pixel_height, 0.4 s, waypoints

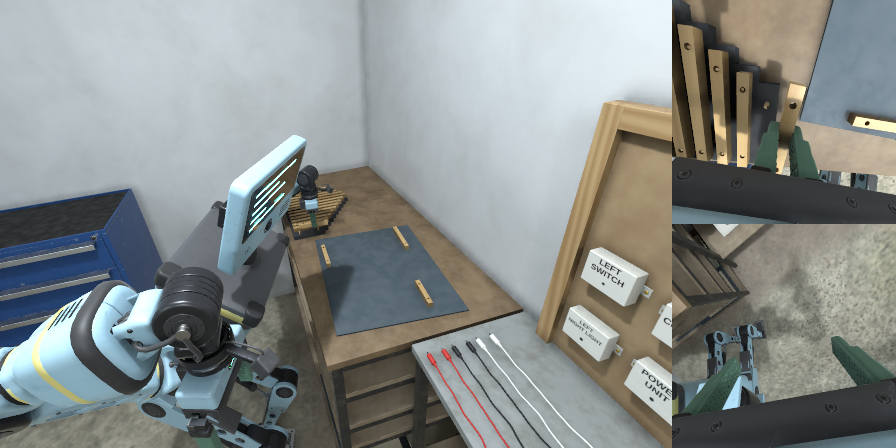R -193 475 297, 0 100 0, -8 0 -100, 110. L -149 689 1214, 1 100 0, 15 0 -99, 14. Base. Camera 759, -4 50 87, 100 8 0

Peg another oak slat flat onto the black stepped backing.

R232410284 L307223058500488500486 B500500500
